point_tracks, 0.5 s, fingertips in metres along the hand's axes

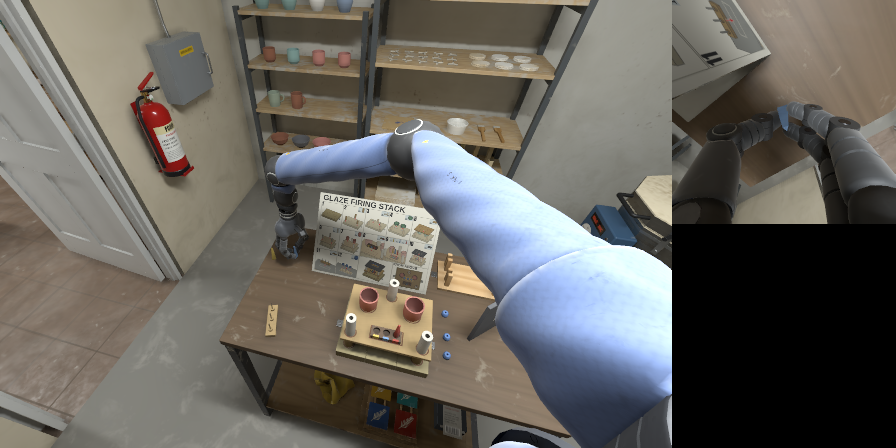R -160 100 1128, 0 74 68, -80 40 -44, 1, tips 0 -12 177, 15 12 179, -15 9 177. Base. Camera 907, 0 -73 -69
0: (289.4, 226.4, 1.047)
1: (295.1, 248.3, 1.133)
2: (290.4, 250.8, 1.124)
3 thumb: (0.000, -0.012, 0.177)
4 index: (0.015, 0.012, 0.179)
5 middle: (-0.015, 0.009, 0.177)
base: (0.000, 0.000, 0.000)

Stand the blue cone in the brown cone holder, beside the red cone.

0: (303.5, 233.5, 0.945)
1: (308.1, 256.8, 1.031)
2: (303.2, 259.3, 1.023)
3 thumb: (0.000, -0.009, 0.175)
4 index: (0.015, 0.007, 0.177)
5 middle: (-0.015, 0.010, 0.177)
base: (0.000, 0.000, 0.001)
